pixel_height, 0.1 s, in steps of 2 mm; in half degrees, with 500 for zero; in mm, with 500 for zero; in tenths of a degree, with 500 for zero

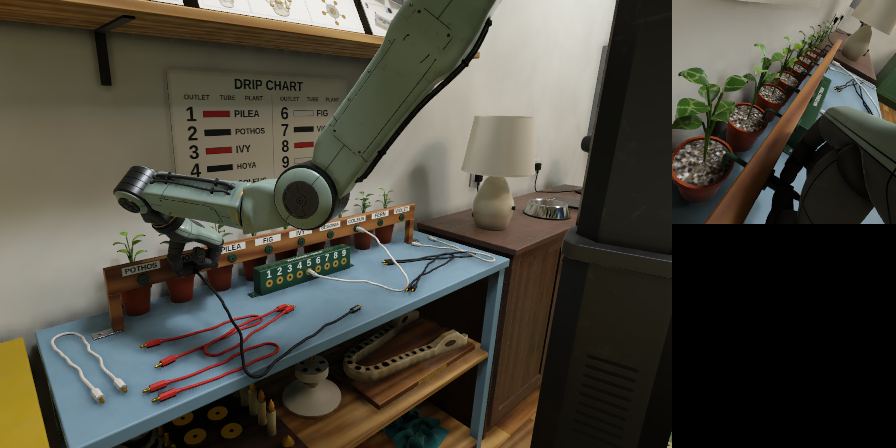R -317 381 893, -14 98 15, 71 0 70, 0, tips 23 42 128, 24 67 131, 8 54 76, -14 52 67. Base. Camera 1263, 0 28 96, 100 -1 0

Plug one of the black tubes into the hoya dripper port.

R193272442500499500499t503517490i504483489m500500500r500499500 B500500500
